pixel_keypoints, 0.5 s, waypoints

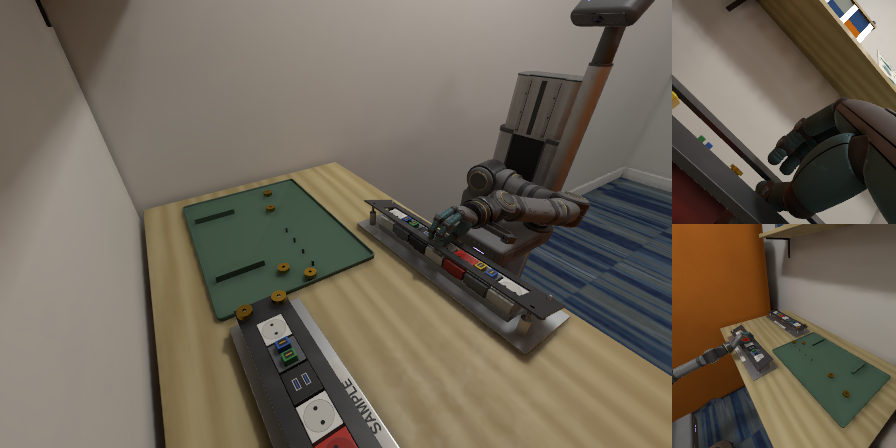R 205 35 626, -72 69 -11, -43 -57 -70, 16, tips 13 24 104, 17 52 104, 3 53 104. Base. Camera 453, -3 -83 -55

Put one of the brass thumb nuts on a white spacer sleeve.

R643453491607523499602507492t500500500i500502501m500501501 B500500500
